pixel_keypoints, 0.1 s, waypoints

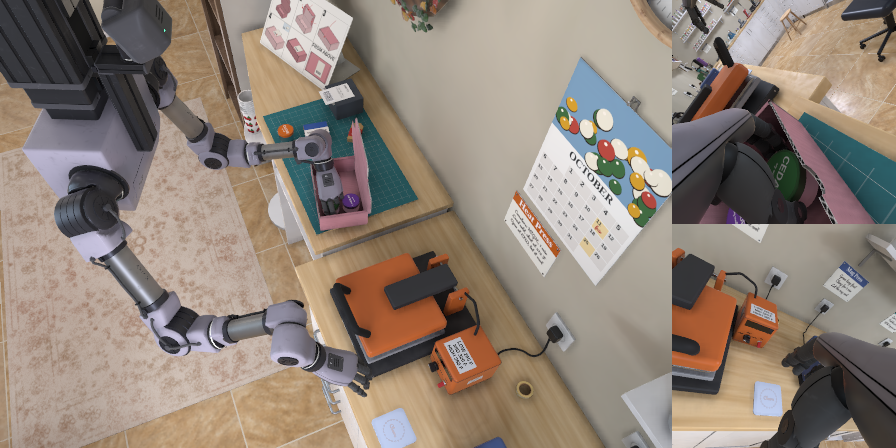R 14 353 1292, 3 55 83, 100 4 -6, 96, tips 15 -12 123, 26 105 124, 5 106 125, -16 106 122, -40 102 103. L -18 -63 1792, 20 53 83, -11 -83 55, 49, tips 15 -15 124, 23 -79 125, 5 -79 125, -12 -43 56, -28 -40 51. Base. Camera 1497, -3 -55 -83

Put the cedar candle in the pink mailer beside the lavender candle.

R504693500t500500500 L486439500492456501495485498t500504500i500495500m500495500r500501501l500501500 B500500500
